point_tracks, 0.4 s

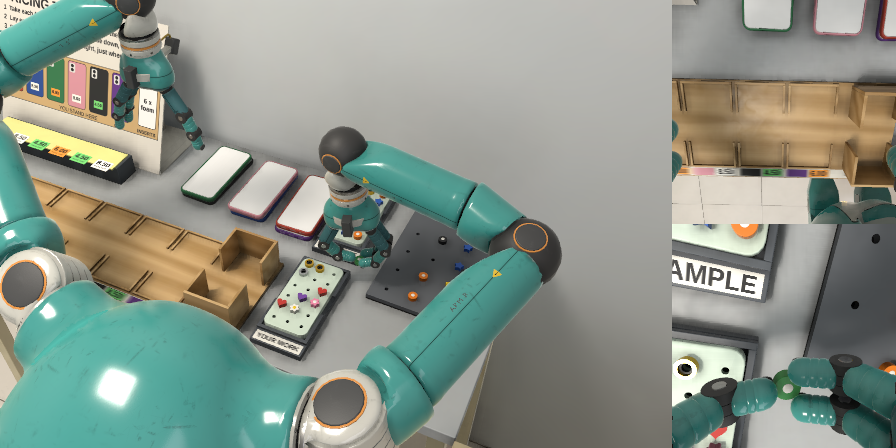R 38 63 1195, 12 73 67, 98 4 -21, 6, tips 0 -12 129, 12 10 131, -12 11 131. L -289 -155 1155, 0 73 69, 90 31 -32, 126, tips 0 75 145, 12 -74 147, -12 -74 147. Base. Camera 928, 0 -72 -69
0: (350.1, 207.8, 1.114)
1: (349.8, 260.0, 1.198)
2: (365.0, 260.8, 1.192)
3: (0.000, -0.012, 0.129)
4: (0.012, 0.010, 0.131)
5: (-0.012, 0.011, 0.131)
10: (144.6, 63.7, 1.072)
11: (195.5, 140.2, 1.131)
12: (122.8, 116.8, 1.178)
13: (0.000, 0.075, 0.145)
14: (0.012, -0.074, 0.147)
15: (-0.012, -0.074, 0.147)
base: (0.000, 0.000, 0.000)

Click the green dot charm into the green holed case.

0: (296.1, 223.6, 1.097)
1: (300.5, 275.9, 1.180)
2: (313.9, 276.5, 1.175)
3: (0.000, -0.011, 0.129)
4: (0.012, 0.009, 0.130)
5: (-0.012, 0.009, 0.129)
10: (144.5, 63.7, 1.072)
11: (195.4, 140.1, 1.131)
12: (122.8, 116.8, 1.178)
